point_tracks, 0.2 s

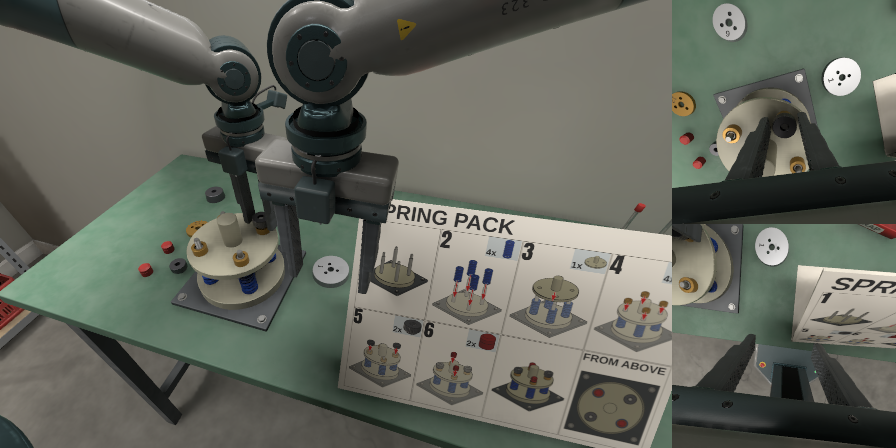R -8 61 408, 0 75 67, 96 19 -22, 80. L -139 -10 596, 0 75 66, 92 27 -30, 40. Base. Head 17 41. Camera 524, 0 -75 -66
0: (326.7, 195.5, 0.328)
1: (291.9, 262.7, 0.419)
2: (366.9, 280.4, 0.397)
10: (248.1, 160.9, 0.516)
11: (273.7, 221.8, 0.586)
12: (246.5, 213.4, 0.605)
base: (0.000, 0.000, 0.000)
head: (0.298, 0.721)

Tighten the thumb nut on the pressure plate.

0: (326.7, 195.4, 0.328)
1: (291.8, 262.6, 0.419)
2: (366.9, 280.4, 0.397)
10: (248.2, 160.9, 0.516)
11: (276.0, 215.3, 0.600)
12: (243.3, 219.8, 0.591)
